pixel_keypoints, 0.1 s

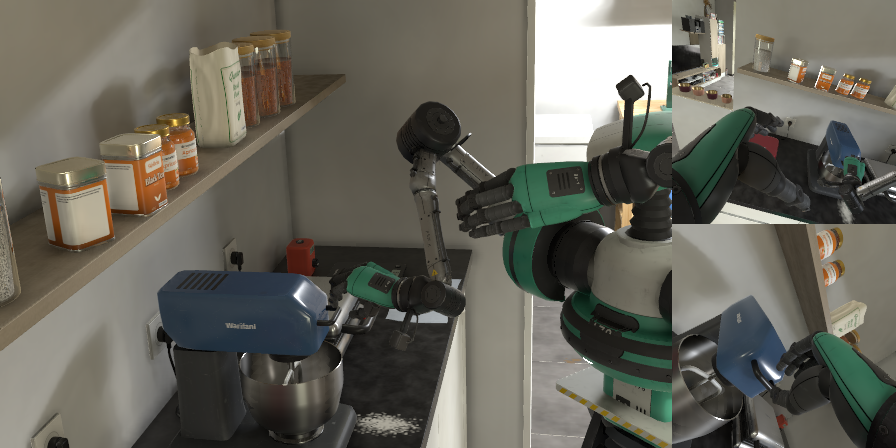R 18 151 1610, -37 43 83, -78 -63 -2, 24, tips 15 28 124, 21 66 126, 4 67 125, -12 67 122, -27 69 109. L 217 -21 1115, -27 34 90, 96 4 27, 96, tips 15 12 123, 21 -106 124, 4 -106 125, -13 -107 122, -28 -104 102. Camera 972, -6 -95 -32

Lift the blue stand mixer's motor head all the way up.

R533588503518636502497612502t500500500i500500500m500500499r500500500l500500500 L715418500
